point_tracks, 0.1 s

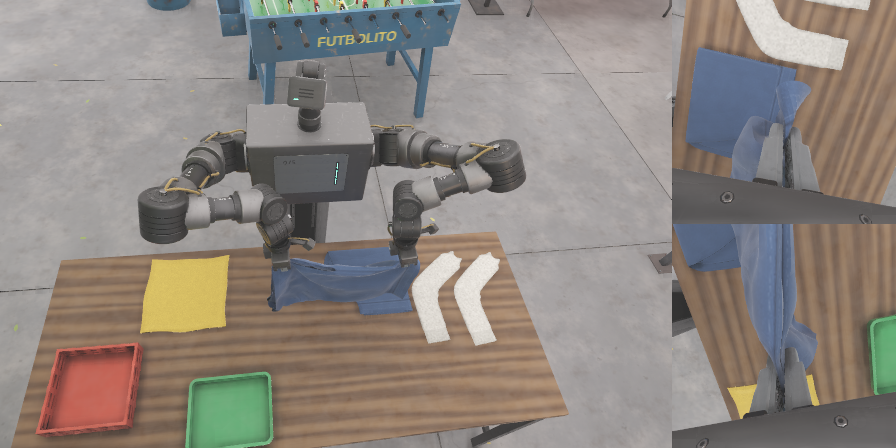R -153 123 1261, 1 56 83, 14 82 -56, 4. L 207 115 1300, 10 55 83, 13 82 -56, 5. Base. Camera 2239, 8 -57 -82
0: (278.1, 243.4, 1.162)
1: (282.7, 261.2, 1.268)
2: (283.3, 268.4, 1.254)
10: (404.5, 240.4, 1.200)
11: (404.1, 264.4, 1.293)
12: (402.2, 257.3, 1.307)
base: (0.000, 0.000, 0.000)

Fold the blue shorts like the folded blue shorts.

0: (278.0, 243.2, 1.162)
1: (282.8, 261.7, 1.267)
2: (283.2, 267.6, 1.256)
10: (404.4, 240.3, 1.200)
11: (404.0, 263.9, 1.294)
12: (402.3, 257.6, 1.306)
